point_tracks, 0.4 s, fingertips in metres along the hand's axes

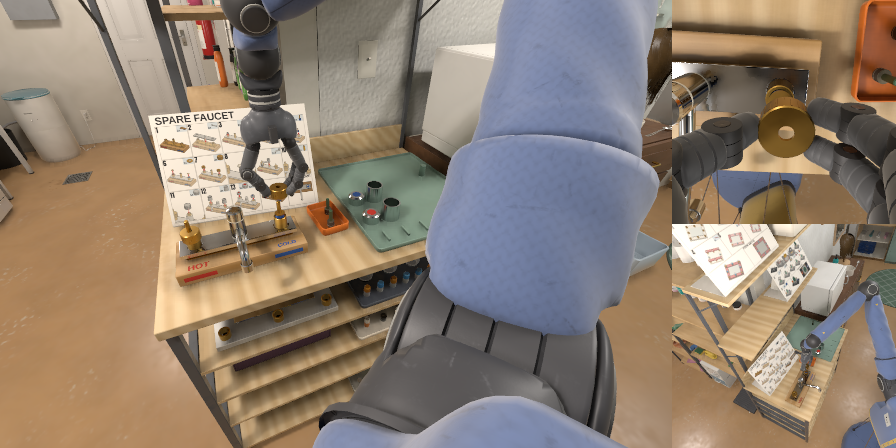R -134 -86 683, 1 79 61, 93 -24 29, 31, tips 0 -28 176, 15 26 178, -15 25 178. Base. Head -56 37. Camera 520, 0 -79 -61
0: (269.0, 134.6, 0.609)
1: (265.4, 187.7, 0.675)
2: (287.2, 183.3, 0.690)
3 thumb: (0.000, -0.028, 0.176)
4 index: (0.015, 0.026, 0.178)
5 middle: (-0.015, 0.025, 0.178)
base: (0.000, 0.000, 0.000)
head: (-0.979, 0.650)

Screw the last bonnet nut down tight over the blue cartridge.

0: (268.6, 140.3, 0.616)
1: (267.9, 191.8, 0.683)
2: (283.1, 188.6, 0.695)
3 thumb: (0.000, -0.013, 0.172)
4 index: (0.015, 0.013, 0.174)
5 middle: (-0.015, 0.014, 0.174)
base: (0.000, 0.000, 0.001)
